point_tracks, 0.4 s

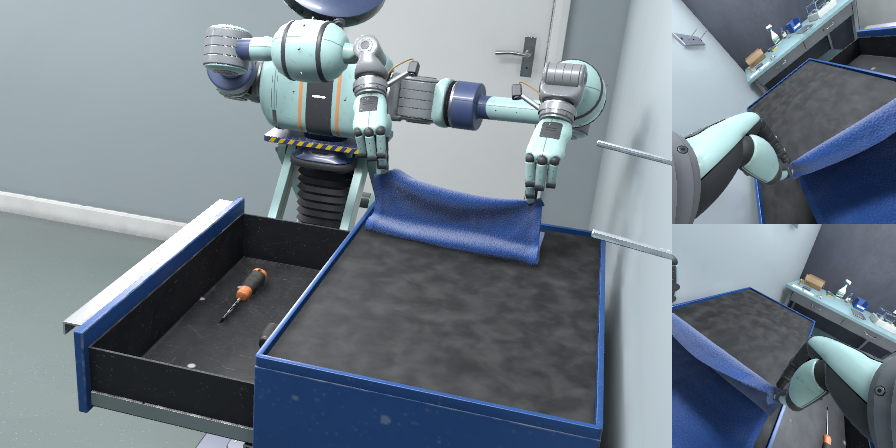R 87 -106 1585, 15 93 34, -20 36 -91, 0, tips 17 37 124, 18 53 125, 7 45 63, -10 43 55. L 347 -49 1497, -5 93 37, 35 -33 88, 0, tips 16 -39 124, 17 -55 126, 7 -45 63, -10 -43 56. Camera 779, 6 -92 -38
0: (373.2, 103.5, 1.544)
1: (382.3, 164.8, 1.594)
2: (380.8, 168.0, 1.575)
3: (0.017, 0.037, 0.124)
4: (0.018, 0.053, 0.125)
5: (0.007, 0.045, 0.063)
6: (-0.010, 0.043, 0.055)
10: (541.5, 129.6, 1.452)
11: (532.5, 193.7, 1.506)
12: (530.9, 197.2, 1.488)
13: (0.016, -0.039, 0.124)
14: (0.017, -0.055, 0.126)
15: (0.007, -0.045, 0.063)
16: (-0.010, -0.043, 0.056)

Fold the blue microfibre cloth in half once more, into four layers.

0: (366.5, 108.0, 1.501)
1: (376.1, 170.9, 1.550)
2: (374.4, 174.3, 1.532)
3: (0.017, 0.054, 0.118)
4: (0.019, 0.040, 0.119)
6: (-0.010, 0.043, 0.056)
10: (538.9, 135.7, 1.412)
11: (529.9, 201.6, 1.465)
12: (528.3, 205.2, 1.447)
13: (0.017, -0.054, 0.118)
14: (0.019, -0.040, 0.120)
16: (-0.010, -0.042, 0.056)
